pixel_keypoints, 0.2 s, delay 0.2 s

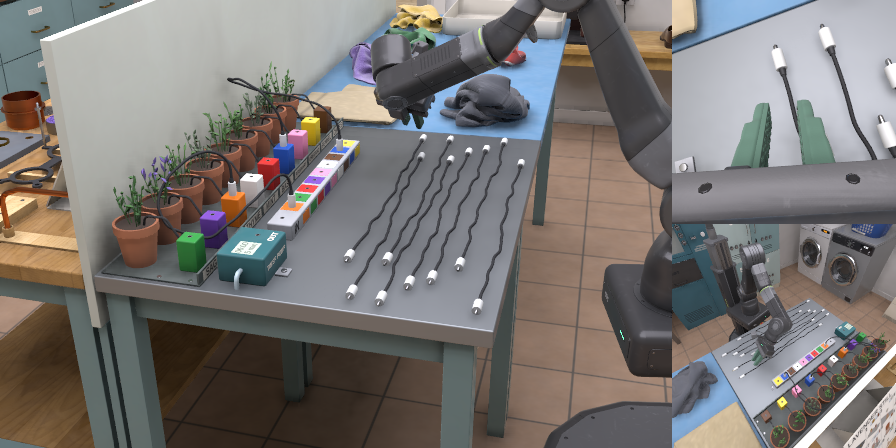R 162 -218 1740, 26 40 88, 87 30 -39, 20. Base. Camera 640, -3 -90 -43

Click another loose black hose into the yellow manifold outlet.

R569322524572354524589357526
